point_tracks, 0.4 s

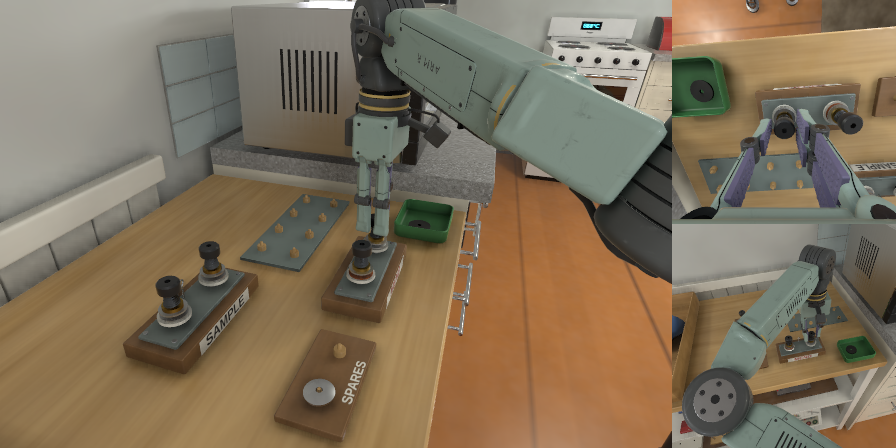R 59 -14 615, -1 88 47, -40 43 -81, 31. Camera 369, 1 -88 -48
0: (381.3, 130.9, 0.558)
1: (382.1, 206.3, 0.636)
2: (370.6, 221.3, 0.594)

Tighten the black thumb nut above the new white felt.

0: (381.2, 130.7, 0.558)
1: (366.7, 206.1, 0.635)
2: (386.7, 220.7, 0.595)
